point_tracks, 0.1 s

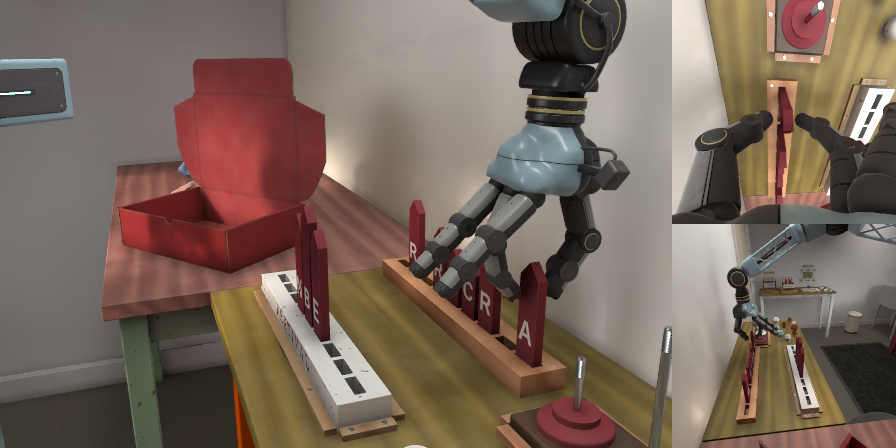R 221 64 695, -5 97 25, -95 3 -31, 30, tips 0 -28 176, 30 125 157, 0 26 178, -30 125 157. Base. Camera 385, -3 -96 -28
0: (545.7, 174.3, 0.665)
1: (549.9, 278.1, 0.703)
2: (512.1, 280.7, 0.688)
3: (0.000, -0.028, 0.176)
4: (0.030, 0.125, 0.157)
5: (0.000, 0.026, 0.178)
6: (-0.030, 0.125, 0.157)
base: (0.000, 0.000, 0.000)

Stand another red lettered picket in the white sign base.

0: (545.7, 174.7, 0.664)
1: (550.1, 278.5, 0.702)
2: (511.8, 281.2, 0.687)
3: (0.000, -0.028, 0.175)
5: (0.000, 0.027, 0.178)
6: (-0.030, 0.124, 0.158)
